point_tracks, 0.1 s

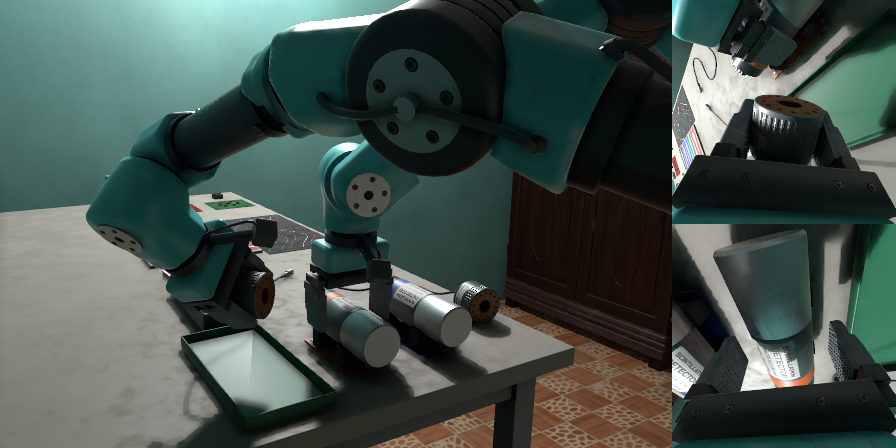R 17 121 792, -2 97 26, -88 11 -47, 87. L -111 92 732, 53 57 62, -23 81 -54, 57. Camera 359, 0 -97 -23
0: (350.1, 227.2, 0.761)
1: (380.5, 304.6, 0.818)
2: (312.7, 318.6, 0.767)
10: (181.4, 243.5, 0.657)
11: (237.7, 323.0, 0.711)
12: (256.9, 269.7, 0.753)

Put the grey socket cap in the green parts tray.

0: (355.2, 198.0, 0.759)
1: (387.2, 277.4, 0.816)
2: (315.7, 290.4, 0.763)
10: (187.8, 239.2, 0.666)
11: (239.2, 322.1, 0.712)
12: (256.8, 278.9, 0.756)
